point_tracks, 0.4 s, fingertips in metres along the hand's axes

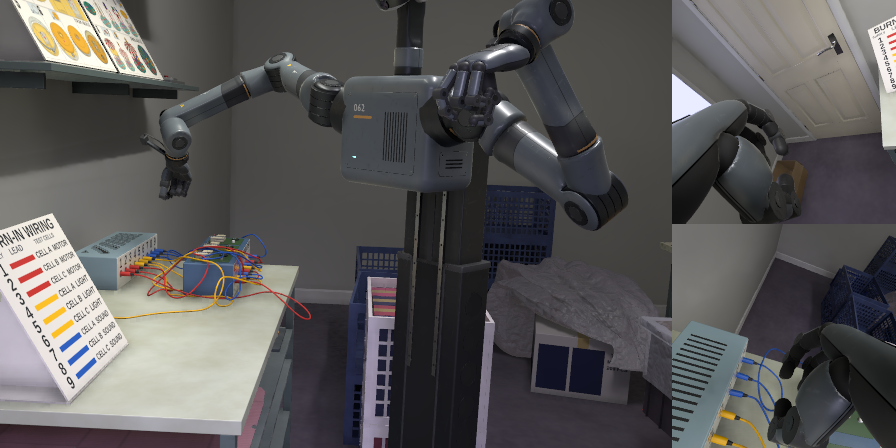R -490 -69 2038, -33 94 11, 21 -5 98, 11, tips 17 27 107, 26 65 109, 6 44 75, -13 40 66. L 190 -148 1050, -20 98 4, 79 14 59, 10, tips 18 -28 107, 26 -65 109, 6 -44 75, -13 -40 67. Base. Camera 1307, 4 -99 -16
0: (178.2, 159.9, 2.024)
1: (163.2, 199.3, 2.023)
2: (168.0, 199.2, 2.053)
3 thumb: (0.017, 0.027, 0.107)
4 index: (0.026, 0.065, 0.109)
5 middle: (0.006, 0.044, 0.075)
6 ring: (-0.013, 0.040, 0.066)
10: (479.8, 43.7, 1.045)
11: (469.6, 125.6, 1.059)
12: (455.7, 121.1, 1.041)
13 thumb: (0.018, -0.028, 0.107)
14 index: (0.026, -0.065, 0.109)
15 middle: (0.006, -0.044, 0.075)
16 ring: (-0.013, -0.040, 0.067)
base: (0.000, 0.000, 0.000)

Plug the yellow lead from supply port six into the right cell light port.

0: (177.3, 159.7, 2.016)
1: (162.2, 199.3, 2.015)
2: (166.9, 199.1, 2.045)
3 thumb: (0.016, 0.027, 0.107)
4 index: (0.025, 0.066, 0.109)
6 ring: (-0.013, 0.040, 0.067)
10: (479.7, 43.0, 1.045)
11: (469.6, 125.0, 1.058)
12: (455.6, 120.4, 1.040)
13 thumb: (0.017, -0.028, 0.107)
14 index: (0.025, -0.065, 0.108)
15 middle: (0.006, -0.044, 0.074)
16 ring: (-0.013, -0.040, 0.066)
